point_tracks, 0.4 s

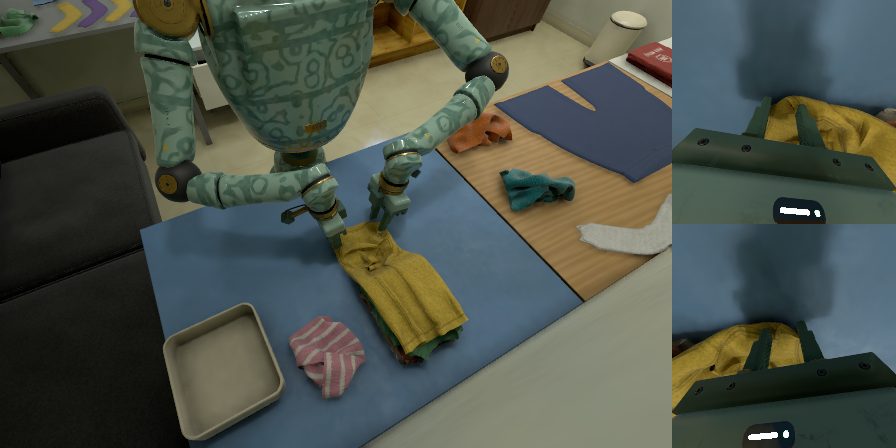R -6 34 845, 16 54 82, -43 -71 56, 36. L 112 -9 877, -16 66 73, 45 71 -54, 35. Base. Camera 746, 2 -56 -83
0: (323.5, 209.2, 0.746)
1: (337.4, 244.4, 0.829)
2: (328.0, 228.4, 0.860)
10: (390.0, 186.1, 0.789)
11: (382.8, 227.1, 0.862)
12: (372.0, 212.4, 0.892)
base: (0.000, 0.000, 0.000)

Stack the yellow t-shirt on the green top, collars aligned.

0: (323.8, 210.1, 0.749)
1: (337.5, 245.1, 0.832)
2: (328.2, 229.1, 0.863)
10: (389.5, 187.6, 0.791)
11: (382.3, 228.3, 0.864)
12: (371.5, 213.6, 0.894)
